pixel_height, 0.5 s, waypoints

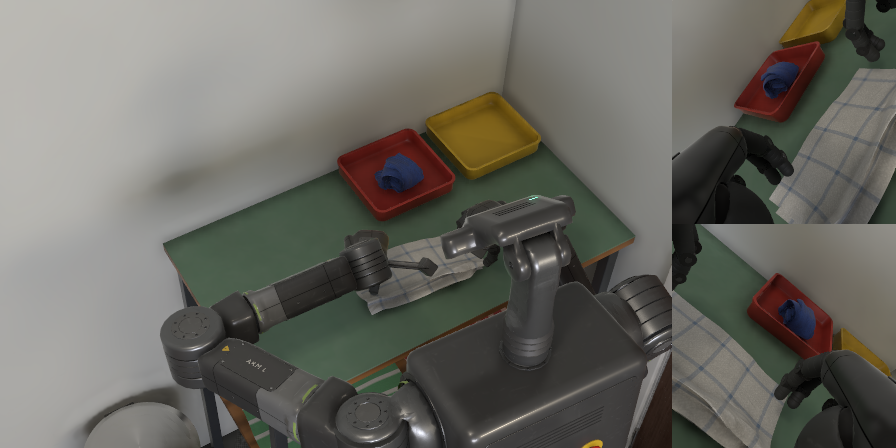R 250 1523 1247, -5 99 10, -50 -11 86, 51, tips 15 14 124, 24 80 125, 6 80 125, -10 40 66, -22 39 59. L 60 1523 1186, -1 99 11, -7 11 -99, 50, tips 15 -14 124, 24 -79 126, 7 -79 125, -10 -40 66, -21 -39 60. Base. Camera 1588, -1 76 65, 100 1 0

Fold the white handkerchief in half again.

R470245075496428494501t500499501i500500500m500500500r500500500l500500500 L373252075493556503501t500500500i500500500m500500500r500500500l500500500 B500500500
